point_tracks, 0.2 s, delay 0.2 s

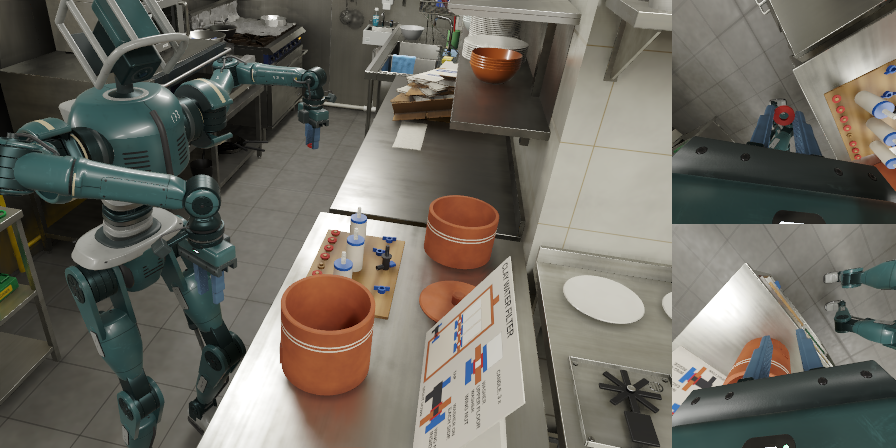R -242 131 1045, -5 86 51, -78 -35 51, 34. L -77 -259 1739, -6 86 51, 57 45 -69, 27. Base. Camera 919, 4 -86 -51
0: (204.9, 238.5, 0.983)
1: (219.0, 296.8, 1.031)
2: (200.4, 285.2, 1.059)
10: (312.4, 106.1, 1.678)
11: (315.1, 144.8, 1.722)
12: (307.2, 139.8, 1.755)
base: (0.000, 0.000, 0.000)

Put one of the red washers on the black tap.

0: (205.2, 238.7, 0.983)
1: (219.2, 297.0, 1.031)
2: (200.6, 285.3, 1.058)
10: (312.4, 106.1, 1.677)
11: (312.9, 143.4, 1.731)
12: (309.5, 141.2, 1.746)
base: (0.005, 0.041, -0.250)
